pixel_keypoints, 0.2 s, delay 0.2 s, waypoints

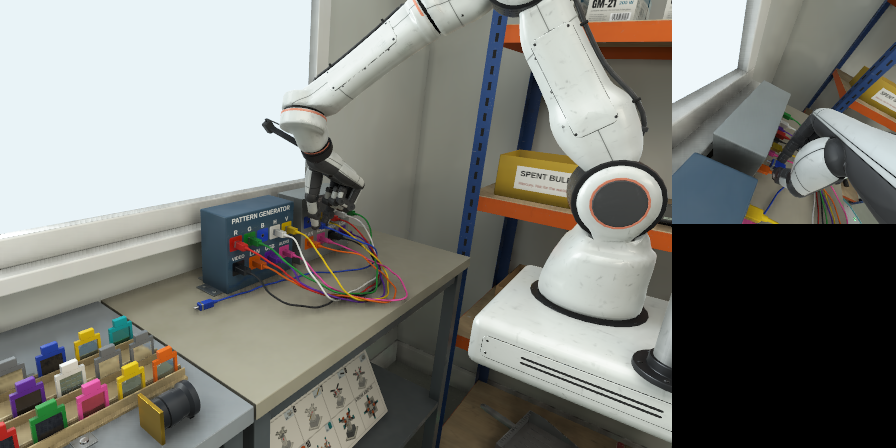R -36 -8 1048, -19 90 39, 66 -18 73, 0, tips 21 52 176, 22 82 178, 9 65 88, -14 61 79, -31 60 72. Base. Camera 427, 6 -95 -30

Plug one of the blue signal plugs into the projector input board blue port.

R489421507477493506483491506t502511497i502489496m500500500r500500499l501500500 B500500500
